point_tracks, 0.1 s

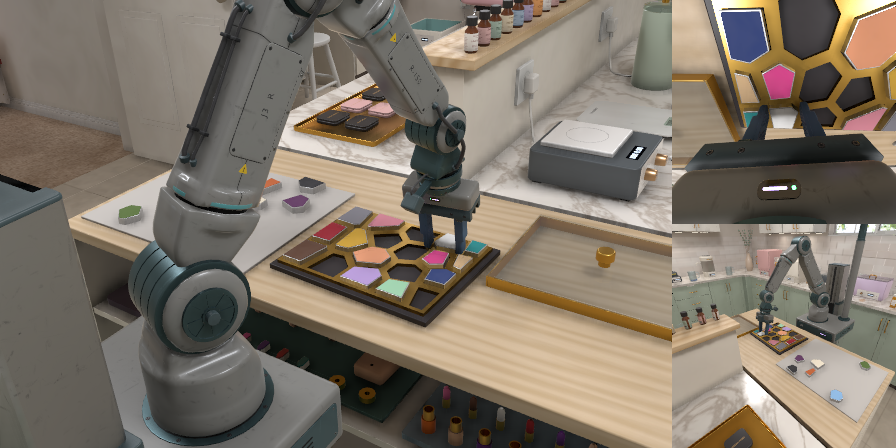R 178 30 1144, 15 77 62, -87 -19 45, 44. Camera 609, -5 -88 -47
0: (438.9, 182.2, 1.070)
1: (462.1, 244.9, 1.130)
2: (425.2, 237.1, 1.159)

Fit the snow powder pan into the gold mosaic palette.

0: (437.9, 173.6, 1.064)
1: (461.3, 237.1, 1.125)
2: (424.2, 229.4, 1.153)
